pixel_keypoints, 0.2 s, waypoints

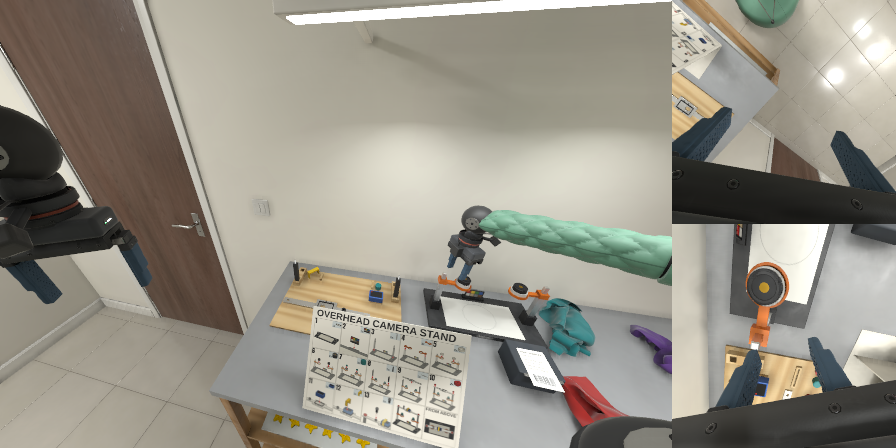R 429 166 797, -4 86 51, 21 51 -83, 53. L -371 95 351, 0 87 50, -96 14 -25, 110. Base. Camera 797, 0 -87 -50

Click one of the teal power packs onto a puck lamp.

R617538490601568491613590489 L216489500211603500312577500 B500500500
